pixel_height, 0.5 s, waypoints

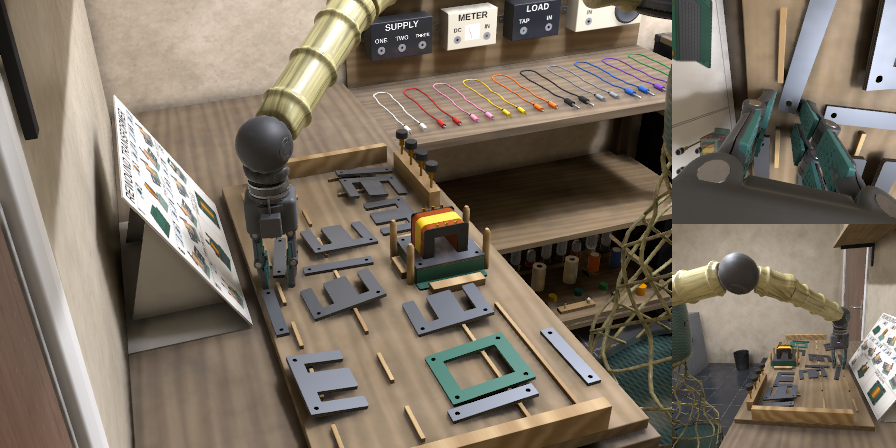R -132 689 1028, 0 100 0, 100 0 5, 30. Camera 728, -3 51 86, 100 5 0

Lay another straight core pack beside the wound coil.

R277271038500500500479
